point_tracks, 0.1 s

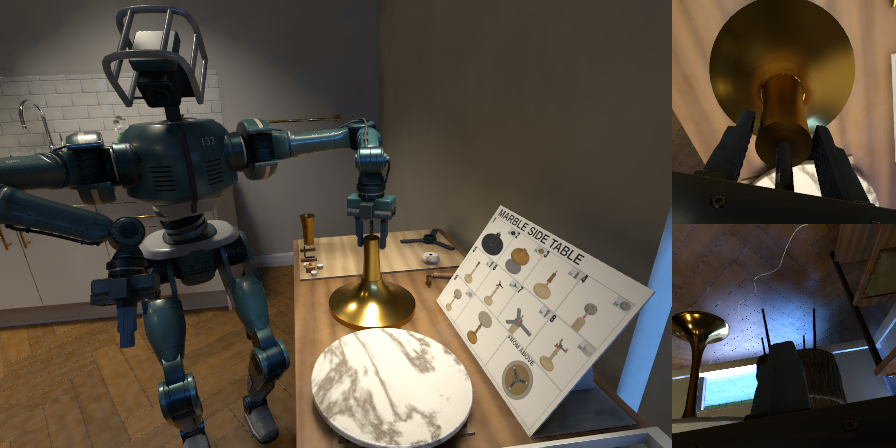R -393 221 698, 15 96 -25, 98 -10 18, 0. L 90 47 932, 5 94 34, 92 9 -37, 48. Base. Camera 559, -4 -94 -35
0: (126.0, 276.8, 0.727)
1: (120.7, 341.0, 0.696)
2: (132.2, 339.3, 0.699)
10: (370.1, 195.6, 0.891)
11: (384.0, 243.1, 0.919)
12: (357.9, 240.1, 0.945)
base: (0.000, 0.000, 0.000)

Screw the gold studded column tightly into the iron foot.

0: (125.9, 277.0, 0.727)
1: (120.7, 341.1, 0.696)
2: (132.2, 339.4, 0.699)
10: (370.3, 196.1, 0.891)
11: (384.1, 240.8, 0.936)
12: (357.4, 243.1, 0.929)
